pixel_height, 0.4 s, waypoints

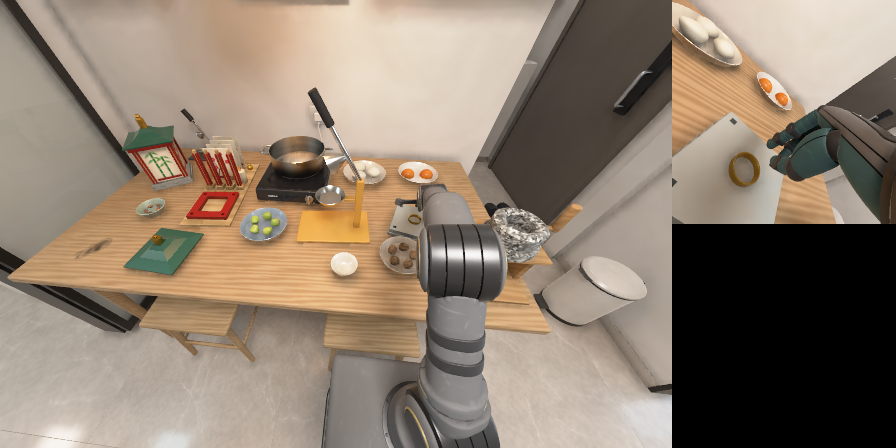R 287 508 572, 10 97 22, 39 -24 89, 2, tips 11 32 103, 24 48 107, 4 46 107. Base. Head 6 46. Camera 613, 0 72 70, 100 0 0

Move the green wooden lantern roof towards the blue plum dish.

R405224154482475506541t500480501i497518498m500520500 B500500500
